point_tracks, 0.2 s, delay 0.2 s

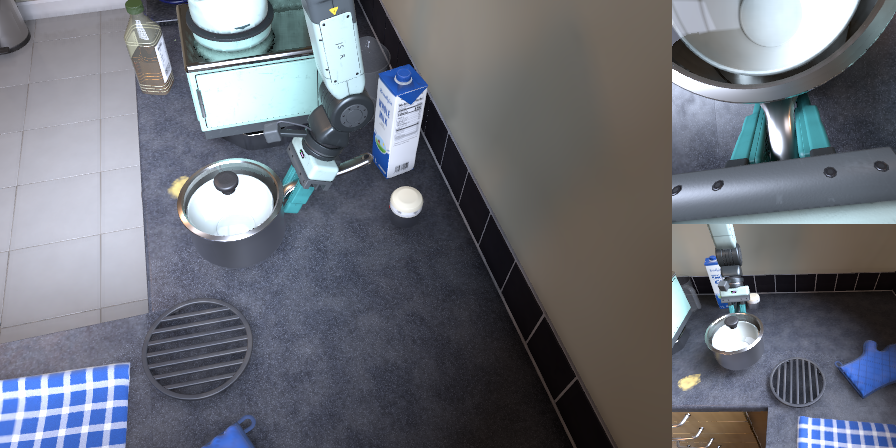R -83 -44 1022, -44 66 61, -35 -75 56, 25. Camera 884, 1 -60 -80
0: (317.1, 149.0, 0.950)
1: (292.6, 207.7, 1.010)
2: (285.0, 189.6, 1.035)

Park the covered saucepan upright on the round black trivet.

0: (286.7, 180.2, 0.911)
1: (264.4, 240.4, 0.967)
2: (257.9, 232.7, 0.977)
